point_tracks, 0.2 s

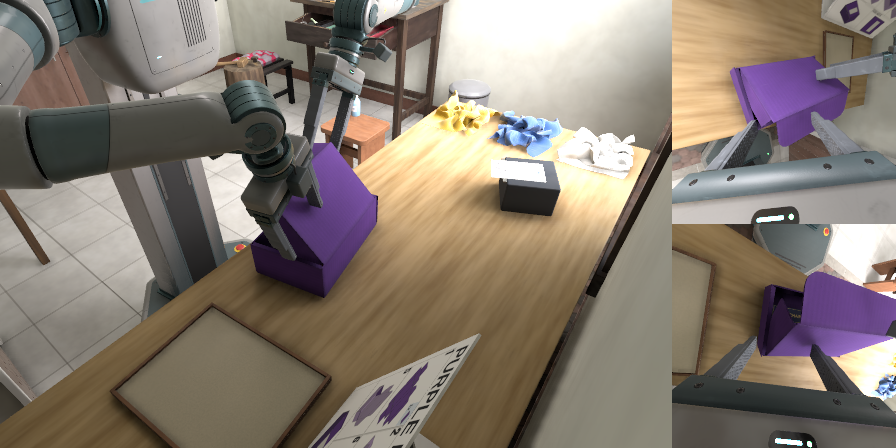R -59 4 748, 17 53 83, 39 -81 43, 100. L -30 -159 872, -26 94 20, -46 6 -89, 100. Base. Camera 617, -4 -77 -63
0: (281.8, 183.9, 0.648)
1: (285.7, 254.7, 0.722)
2: (315.1, 198.1, 0.774)
10: (335.6, 85.0, 0.848)
11: (304.8, 141.6, 0.819)
12: (333.7, 147.5, 0.925)
base: (0.000, 0.000, 0.000)

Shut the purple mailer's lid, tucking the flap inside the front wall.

0: (281.6, 184.4, 0.648)
1: (285.5, 255.1, 0.722)
2: (314.8, 198.5, 0.774)
10: (316.2, 70.8, 0.805)
11: (298.6, 140.8, 0.813)
12: (327.7, 127.3, 0.909)
